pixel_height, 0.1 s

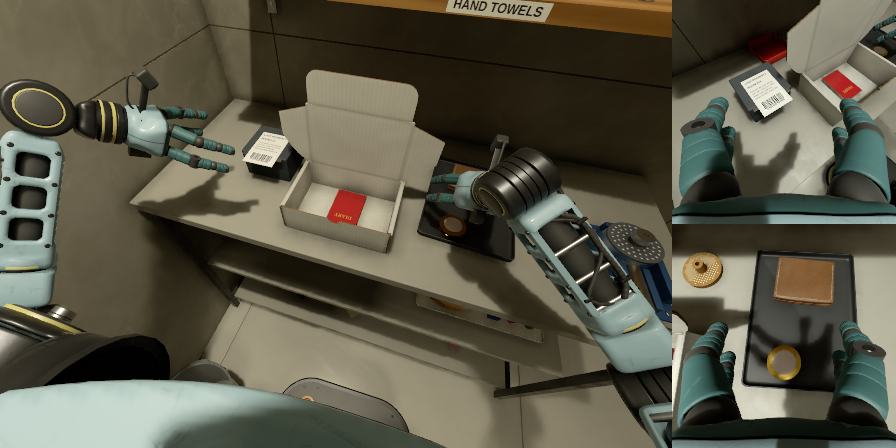R 265 414 369, 20 77 60, 95 0 -31, 112, tips 19 -66 131, 19 66 131, -19 66 131, -19 -66 131. L -238 324 432, 66 57 49, 59 0 -81, 112, tips 19 66 131, 19 -66 131, -19 -66 131, -19 66 131. Base. Head 16 54. Camera 504, 0 81 59, 100 0 0

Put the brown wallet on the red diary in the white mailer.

R473186071500505499500t500500500i500500500m500500500r500500500 L210139180 B500500500
